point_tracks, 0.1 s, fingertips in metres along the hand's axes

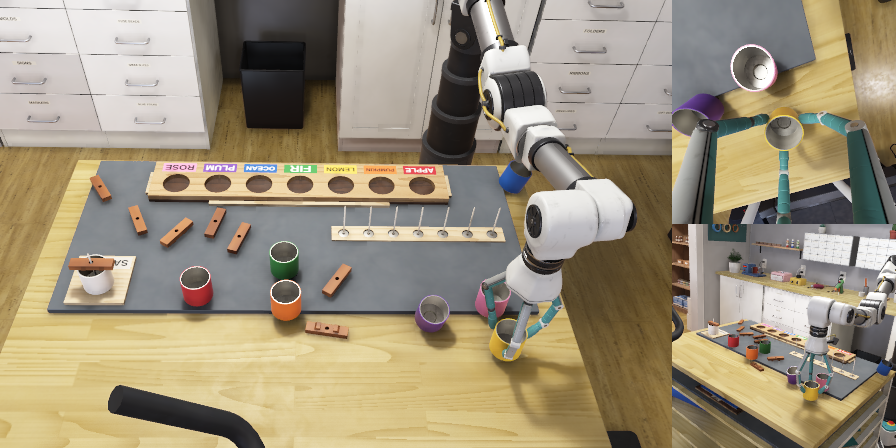R 298 193 1081, -3 69 73, 67 56 -49, 51, tips 0 -32 199, 28 16 199, -28 16 199. Base. Camera 1818, 3 -69 -72
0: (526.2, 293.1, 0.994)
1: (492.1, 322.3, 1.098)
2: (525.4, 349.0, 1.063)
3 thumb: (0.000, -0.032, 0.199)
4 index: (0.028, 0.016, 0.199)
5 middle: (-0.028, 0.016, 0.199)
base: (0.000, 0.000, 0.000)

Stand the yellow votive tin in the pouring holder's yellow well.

0: (528.4, 270.6, 0.966)
1: (496.6, 305.4, 1.067)
2: (523.6, 326.5, 1.040)
3 thumb: (0.000, -0.028, 0.198)
4 index: (0.023, 0.013, 0.198)
5 middle: (-0.023, 0.013, 0.198)
